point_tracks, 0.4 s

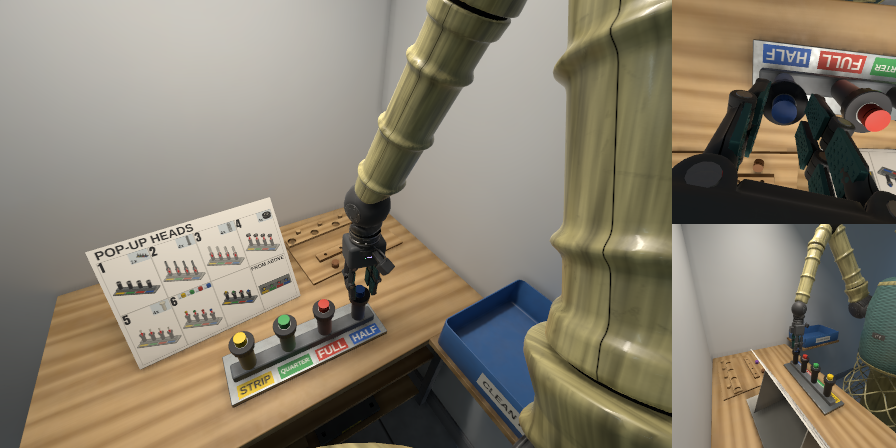R 58 143 694, 0 78 63, -96 17 -21, 38. Base. Camera 712, 0 -78 -63
0: (362.7, 246.4, 0.618)
1: (371.1, 281.0, 0.700)
2: (348.0, 286.2, 0.688)
base: (0.000, 0.000, 0.000)

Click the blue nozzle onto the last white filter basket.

0: (356.0, 223.9, 0.559)
1: (374.6, 262.6, 0.645)
2: (331.6, 271.8, 0.624)
